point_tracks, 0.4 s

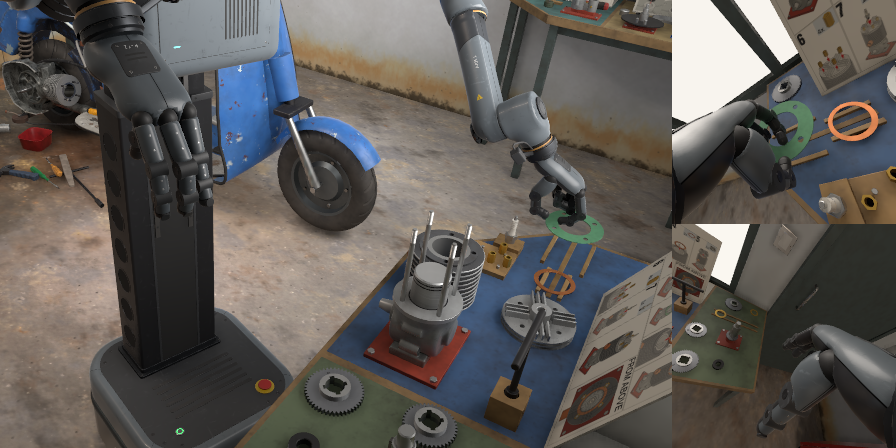R -175 -54 698, -9 83 55, 64 47 -61, 96, tips 17 -13 122, 29 106 123, 6 107 125, -18 107 121. L 420 -7 1318, -9 83 55, -96 -22 18, 7, tips 17 -28 108, 25 -60 109, 6 -44 65, -13 -42 58. Base. Camera 755, 9 -83 -55
0: (157.1, 57.7, 0.632)
1: (137.2, 147.9, 0.733)
2: (192.9, 195.9, 0.663)
3: (0.017, -0.013, 0.122)
4: (0.029, 0.106, 0.123)
5: (0.006, 0.107, 0.125)
6: (-0.018, 0.107, 0.121)
10: (569.7, 165.1, 1.252)
11: (545.2, 218.0, 1.320)
12: (559.5, 221.1, 1.315)
13: (0.017, -0.028, 0.108)
14: (0.025, -0.060, 0.109)
15: (0.006, -0.044, 0.065)
16: (-0.013, -0.042, 0.058)
base: (0.000, 0.000, 0.000)

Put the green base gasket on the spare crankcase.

0: (157.3, 58.1, 0.632)
1: (137.4, 148.3, 0.733)
2: (193.1, 196.3, 0.662)
10: (553.0, 153.5, 1.180)
11: (529.6, 210.3, 1.248)
12: (540.6, 212.7, 1.245)
13: (0.018, -0.031, 0.106)
14: (0.025, -0.056, 0.107)
15: (0.006, -0.044, 0.066)
16: (-0.013, -0.041, 0.059)
